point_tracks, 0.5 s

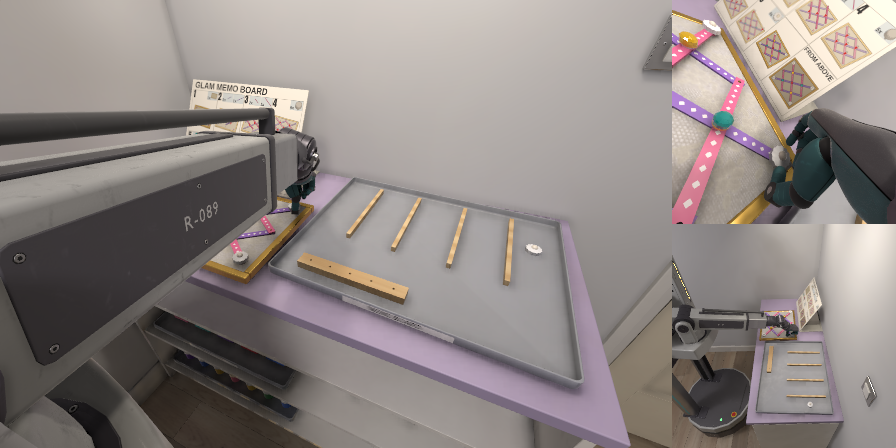R -105 -47 800, 1 81 59, -11 -58 81, 17, tips 17 23 104, 17 73 105, 6 36 86, -9 31 78, -18 32 70. Base. Camera 458, -1 -81 -58
0: (290.4, 162.6, 0.729)
1: (294.6, 209.0, 0.785)
2: (294.6, 201.5, 0.814)
3: (0.017, 0.023, 0.104)
4: (0.017, 0.073, 0.105)
5: (0.006, 0.036, 0.086)
6: (-0.009, 0.031, 0.078)
7: (-0.018, 0.032, 0.070)
base: (0.000, 0.000, 0.000)

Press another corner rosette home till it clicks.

0: (290.3, 160.7, 0.727)
1: (294.5, 206.6, 0.785)
2: (294.5, 200.7, 0.809)
3: (0.017, 0.029, 0.104)
4: (0.017, 0.066, 0.105)
6: (-0.009, 0.032, 0.077)
7: (-0.017, 0.032, 0.070)
